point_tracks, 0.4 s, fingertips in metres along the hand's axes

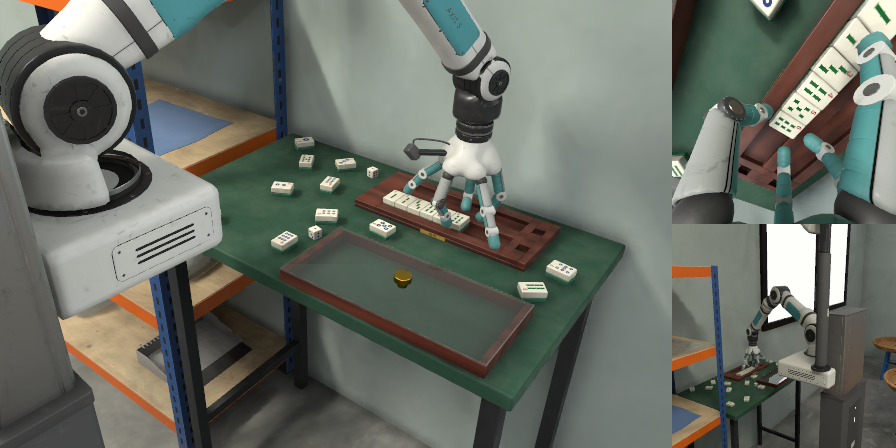R 223 -18 1130, -1 85 53, 83 -29 48, 51, tips 0 -35 147, 107 -35 134, 20 28 146, -19 25 146, -110 -36 132. Base. Camera 612, 1 -85 -52
0: (469.9, 151.0, 1.067)
1: (446.3, 218.5, 1.113)
2: (475.9, 207.1, 1.148)
3 thumb: (0.000, -0.035, 0.147)
4 index: (0.107, -0.035, 0.134)
5 middle: (0.020, 0.028, 0.146)
6 ring: (-0.019, 0.025, 0.146)
7 little: (-0.110, -0.036, 0.132)
base: (0.000, 0.000, 0.000)

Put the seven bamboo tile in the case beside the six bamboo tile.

0: (428.3, 119.7, 1.104)
1: (409.1, 187.4, 1.147)
2: (434.7, 175.1, 1.188)
3 thumb: (0.000, -0.034, 0.147)
4 index: (0.112, -0.037, 0.129)
5 middle: (0.021, 0.028, 0.146)
6 ring: (-0.020, 0.026, 0.147)
7 little: (-0.112, -0.036, 0.130)
